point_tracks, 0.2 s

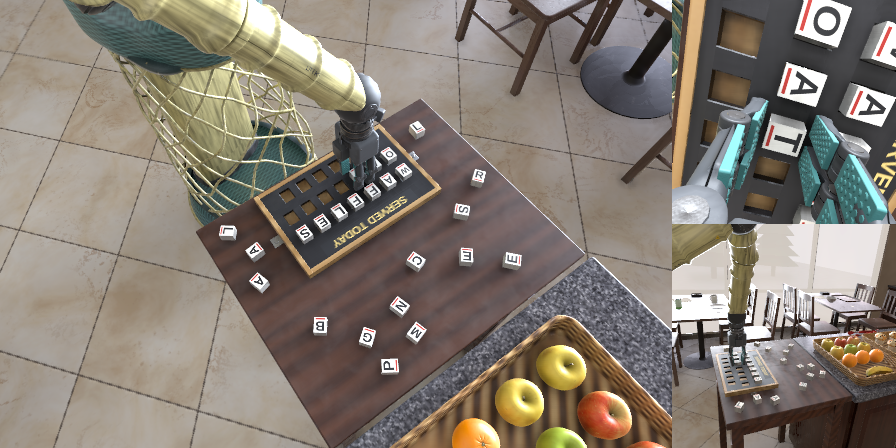R 47 -116 1026, 5 46 89, 57 72 -41, 41. Base. Camera 1768, -4 -46 -89
0: (355.7, 136.7, 0.920)
1: (348.2, 161.7, 1.038)
2: (364.2, 180.0, 1.014)
base: (0.000, 0.000, 0.000)

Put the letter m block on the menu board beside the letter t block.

0: (355.7, 132.6, 0.906)
1: (348.2, 158.4, 1.025)
2: (364.4, 176.9, 1.000)
